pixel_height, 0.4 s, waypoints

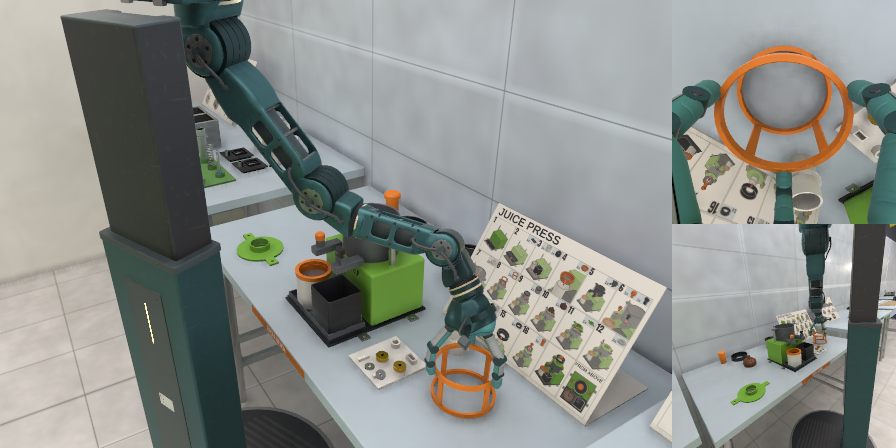R 237 769 868, 0 100 0, -66 0 76, 123, tips 0 -70 153, 61 35 153, -60 35 153. Base. Camera 860, -1 46 89, 100 2 0

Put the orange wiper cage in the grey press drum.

R466354109500500500485t500508501i489494502m511494502 B500500500
